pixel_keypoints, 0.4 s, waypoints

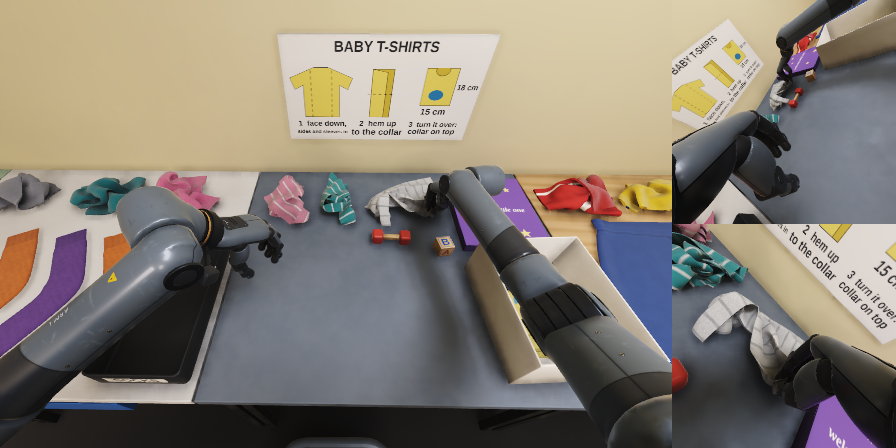R 292 -40 867, 0 66 75, -26 -72 64, 0, tips 16 45 121, 24 57 124, 6 58 123, -13 53 121. L -145 75 556, 1 66 75, -67 56 -49, 36, tips 16 -20 124, 26 -72 125, 6 -73 125, -15 -73 121. Base. Head 0 49. Camera 659, 0 -66 -75

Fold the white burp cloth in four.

R608415461598469464595462465t504523488i499483493m500493497r500500500 L409494500412572497437542502t500500500i500501500m500501500r500500500 B500500500 E500500
